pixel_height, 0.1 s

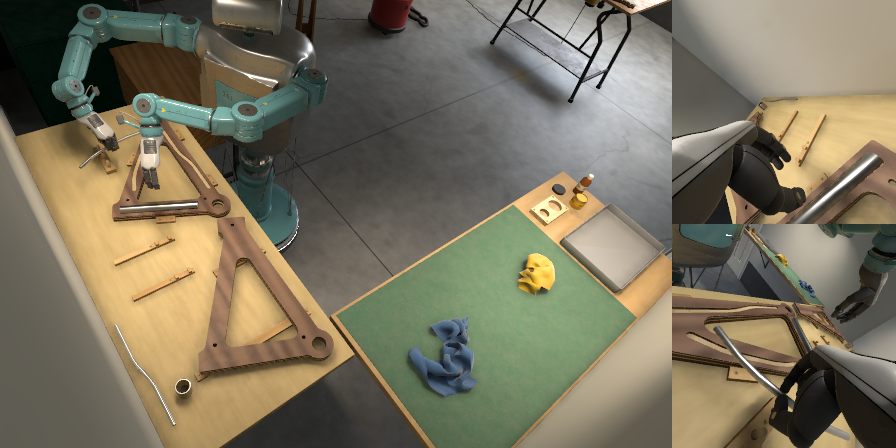R -586 1201 1134, 0 100 0, 81 0 -58, 0, tips 18 36 106, 19 55 108, 7 45 63. L -382 1106 942, 1 100 0, -22 0 97, 38, tips 16 -20 124, 21 -73 125, 4 -73 125. Base. Camera 1275, 13 79 60, 99 -16 0

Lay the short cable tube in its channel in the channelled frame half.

R117149074501472499501t500504498i501495498m500500500 L152177170500500500499t500500500i500500500m500500499 B500500500
